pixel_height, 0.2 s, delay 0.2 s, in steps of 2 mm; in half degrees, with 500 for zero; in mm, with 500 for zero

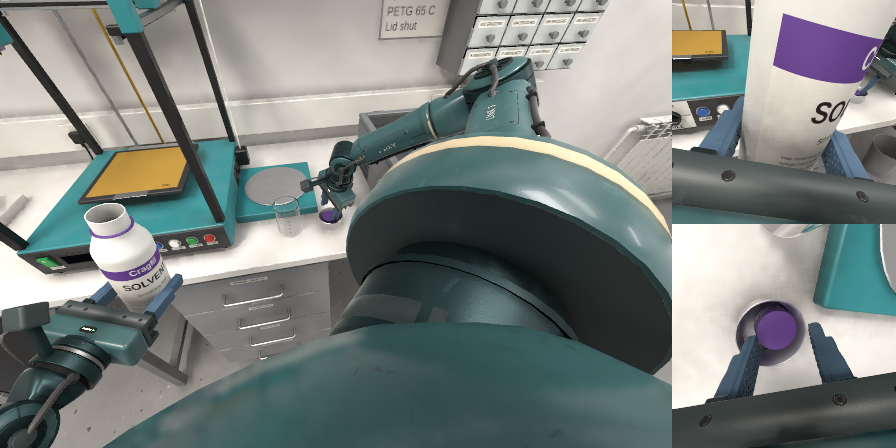R -18 512 555, -18 96 24, -55 -30 78, 47. L -296 359 223, 10 20 97, 98 16 -13, 64. Camera 1415, 0 72 69, 100 0 0

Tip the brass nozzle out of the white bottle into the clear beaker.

R321195490493500514500 L152277528500500500490
